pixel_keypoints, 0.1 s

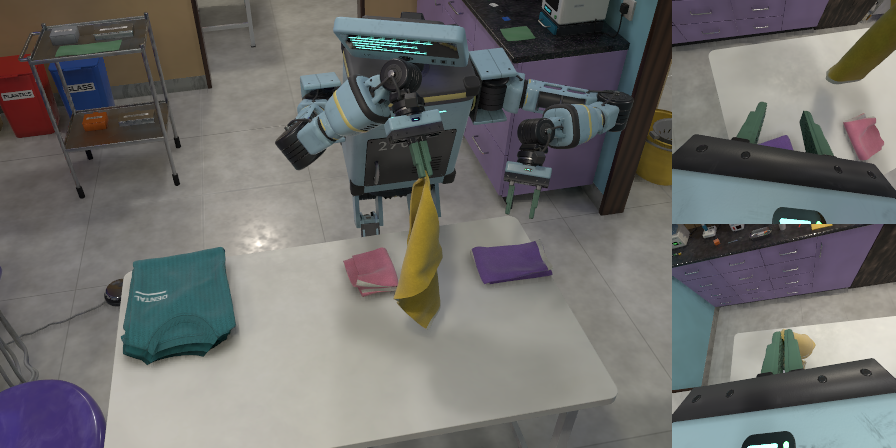R 185 -109 1356, 23 97 -11, -96 21 -18, 4. L 469 -31 1661, -20 98 0, -94 -19 27, 48. Base. Camera 2172, -5 -76 -65

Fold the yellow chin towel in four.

R573339500591419500583422500 L690412496661473493691484489 B500500500
